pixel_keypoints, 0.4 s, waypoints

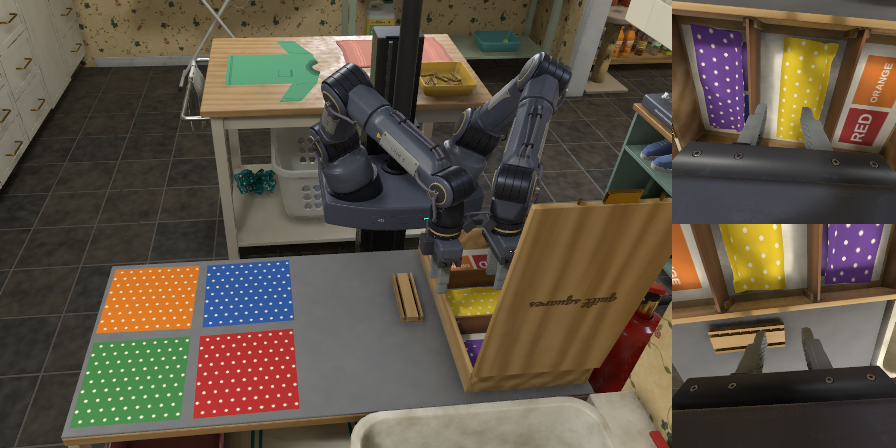R 216 119 1190, 0 84 54, 11 53 -84, 42. L 340 112 1202, -1 84 54, -11 -54 84, 41. Base. Camera 946, 2 -78 -62

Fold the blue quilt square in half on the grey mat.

R577497519568547527574579527 L636494519622543526631574526 B500500500
